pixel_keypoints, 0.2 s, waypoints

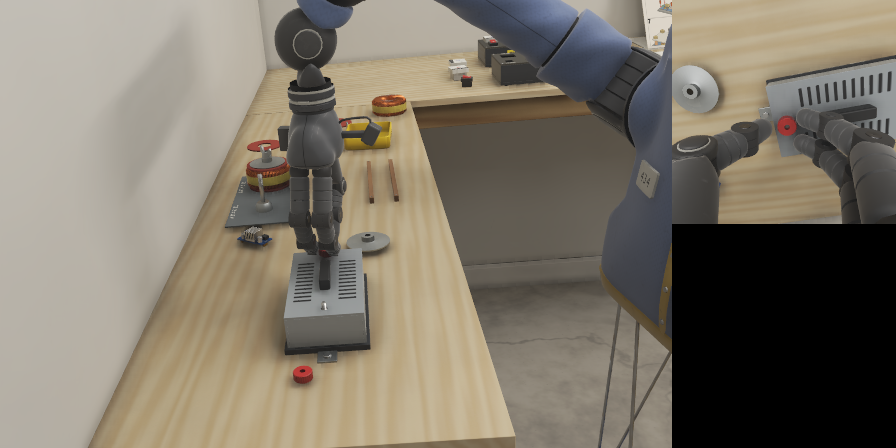R -13 14 1003, 9 91 40, -26 40 -88, 24, tips 0 -24 176, 15 22 178, -15 22 178. Camera 494, -9 -91 -40

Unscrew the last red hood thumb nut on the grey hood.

R482395502502508499479528504t500500500i500501500m500501500
